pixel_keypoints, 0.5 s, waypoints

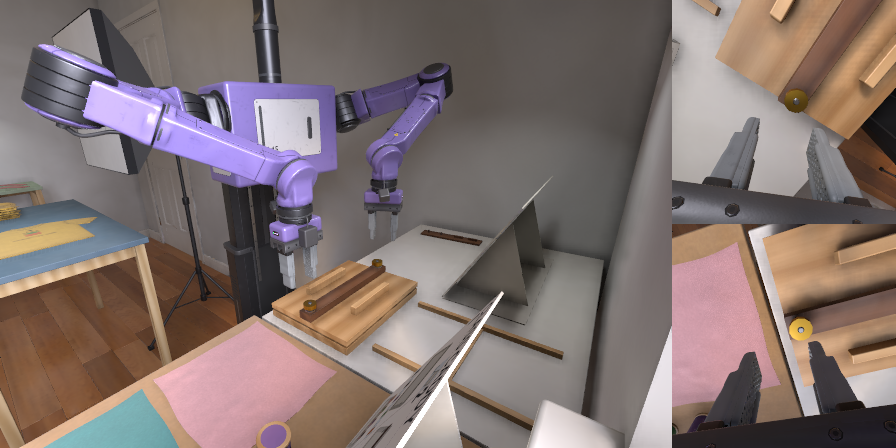R -74 107 670, 4 95 32, 71 -25 66, 46. L 129 29 887, 3 95 32, -95 -7 30, 46. Base. Camera 1239, -3 -95 -32

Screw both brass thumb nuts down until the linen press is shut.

R449465451440561453466545456 L553423494540488495564490495 B500500500
